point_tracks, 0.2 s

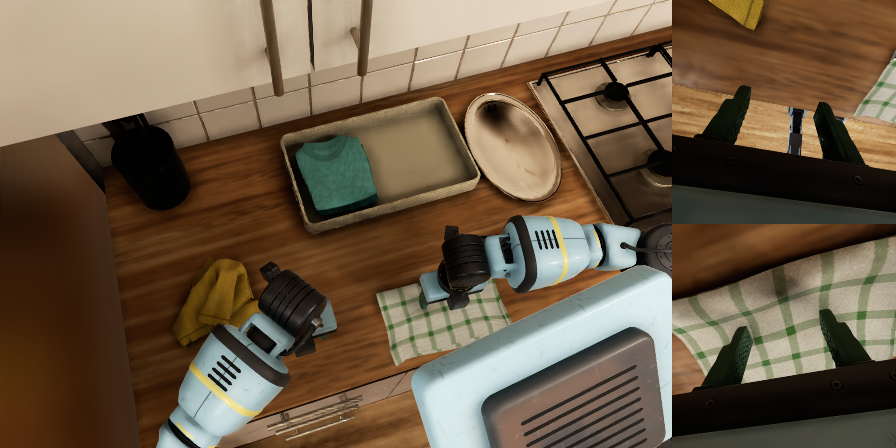R 212 148 1038, 0 42 91, 97 -21 10, 68. L -58 196 888, 0 43 90, 96 -26 13, 64. Base. Camera 1944, 1 -42 -91
0: (453.8, 277.8, 0.929)
1: (420.2, 302.6, 1.034)
2: (462.3, 292.6, 1.042)
10: (296.2, 319.5, 0.779)
11: (324.4, 330.7, 0.893)
12: (276.8, 345.1, 0.883)
base: (0.000, 0.000, 0.000)

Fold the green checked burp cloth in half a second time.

0: (453.5, 280.1, 0.939)
1: (419.7, 304.2, 1.043)
2: (461.4, 294.7, 1.052)
10: (296.2, 319.5, 0.779)
11: (324.5, 330.7, 0.893)
12: (276.9, 345.1, 0.883)
